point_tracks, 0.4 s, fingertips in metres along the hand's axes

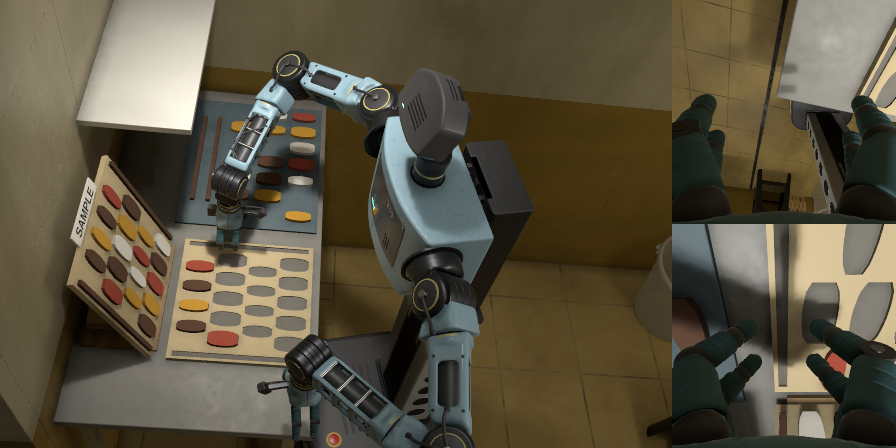R -273 32 1881, -12 58 81, -1 81 -59, 43, tips 19 -29 131, 19 30 131, -19 30 131, -19 -30 131. L -76 375 1526, -12 58 81, -20 -81 55, 112, tips 19 66 131, 19 -66 131, -19 -66 131, -19 66 131. Base. Camera 1628, 11 -58 -81
0: (228.5, 207.3, 1.785)
1: (229.7, 225.4, 1.900)
2: (227.3, 245.5, 1.863)
3 thumb: (0.019, -0.029, 0.131)
4 index: (0.019, 0.030, 0.131)
5 middle: (-0.019, 0.030, 0.131)
6 ring: (-0.019, -0.030, 0.131)
10: (303.3, 379.6, 1.430)
11: (293.4, 373.8, 1.563)
12: (304.1, 433.7, 1.490)
13 thumb: (0.019, 0.066, 0.131)
14 index: (0.019, -0.066, 0.131)
15 middle: (-0.019, -0.066, 0.131)
16 ring: (-0.019, 0.066, 0.131)
base: (0.000, 0.000, 0.000)

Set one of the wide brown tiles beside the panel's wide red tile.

0: (231.4, 176.9, 1.851)
1: (232.6, 196.1, 1.966)
2: (230.1, 215.0, 1.929)
3 thumb: (0.019, -0.030, 0.131)
10: (303.2, 379.4, 1.430)
11: (293.4, 373.8, 1.563)
12: (304.1, 433.7, 1.490)
